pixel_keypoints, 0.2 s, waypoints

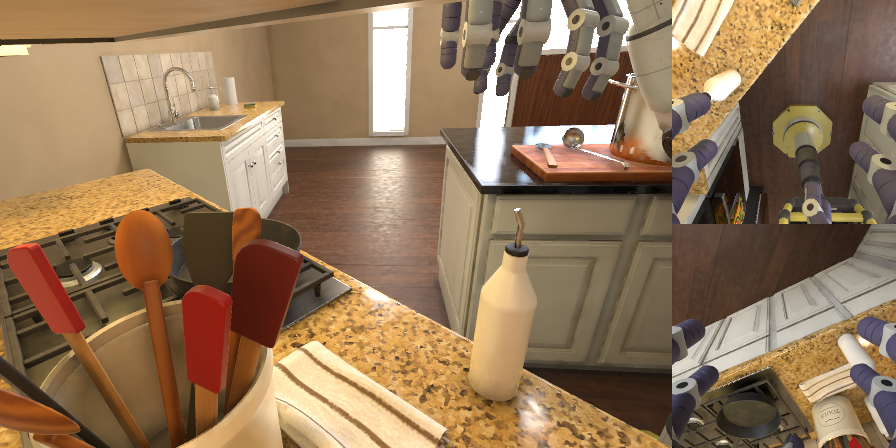R 336 -243 653, -9 94 32, 32 33 -89, 166, tips 29 -99 234, 29 93 235, -29 93 235, -29 -93 235. L 197 -229 514, 4 91 42, 12 -42 90, 167, tips 29 99 235, 29 -93 235, -29 -93 235, -29 94 235. Camera 427, -4 -90 -42

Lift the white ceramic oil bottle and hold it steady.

R697252518638358458720358495t500514500i500488500m500488500r500512500 L644118496623254475647261527t500486500i500518500m500518500r500482500
